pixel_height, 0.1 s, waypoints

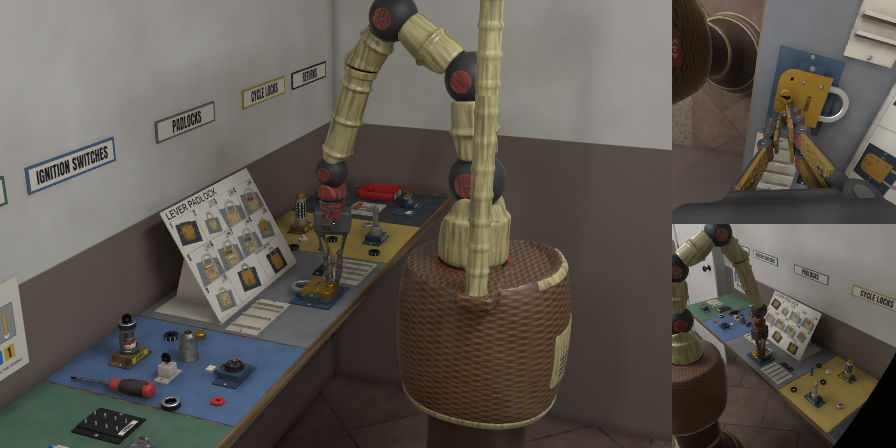R -10 841 1971, 1 100 -1, -99 1 12, 8. Base. Camera 892, 0 34 94, 100 0 0

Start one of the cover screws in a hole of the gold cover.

R333274049501534500499 B500500500
